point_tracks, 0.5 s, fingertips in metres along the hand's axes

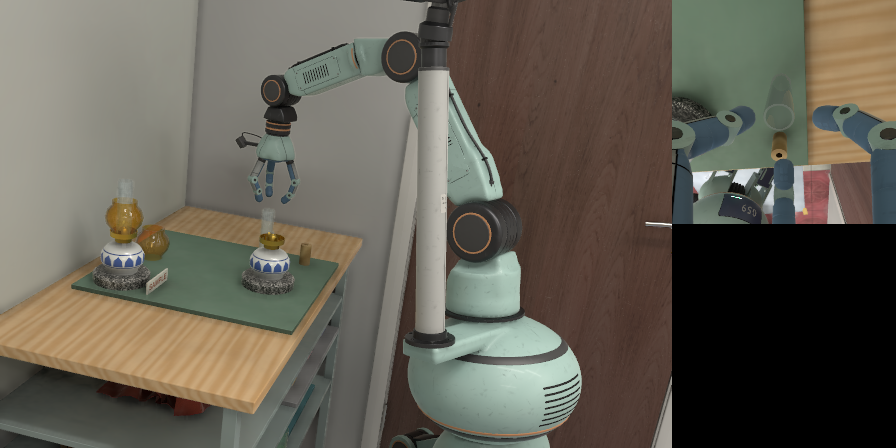R -156 -69 1808, -12 95 29, 73 -11 67, 52, tips 0 -34 146, 29 17 147, -29 17 147. Base. Camera 640, 12 -95 -29
0: (275.2, 145.1, 1.774)
1: (258.2, 195.3, 1.784)
2: (281.9, 192.9, 1.832)
3 thumb: (0.000, -0.034, 0.146)
4 index: (0.029, 0.017, 0.147)
5 middle: (-0.029, 0.017, 0.147)
base: (0.000, 0.000, 0.000)

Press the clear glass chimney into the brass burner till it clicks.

0: (273.3, 153.4, 1.776)
1: (257.7, 203.3, 1.790)
2: (278.7, 200.9, 1.832)
3 thumb: (0.000, -0.030, 0.145)
4 index: (0.023, 0.013, 0.145)
5 middle: (-0.023, 0.013, 0.145)
